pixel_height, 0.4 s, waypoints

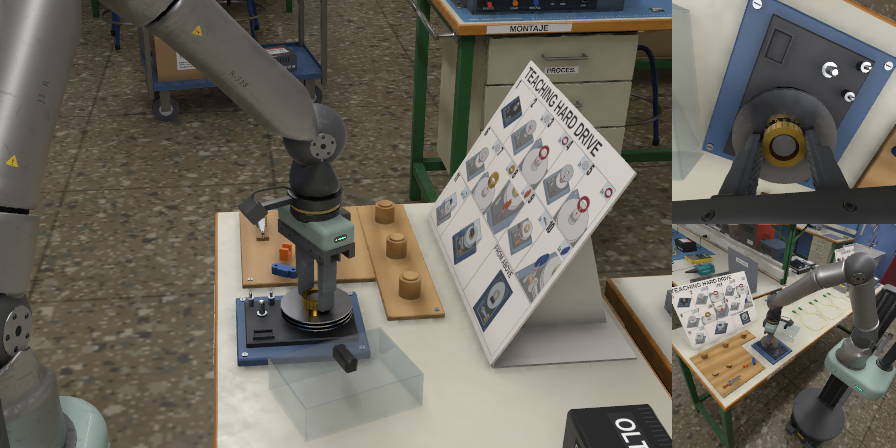R -24 662 1074, 0 100 0, -56 0 83, 37. Camera 712, 0 46 89, 100 0 0

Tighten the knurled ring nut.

R315292050500500500513
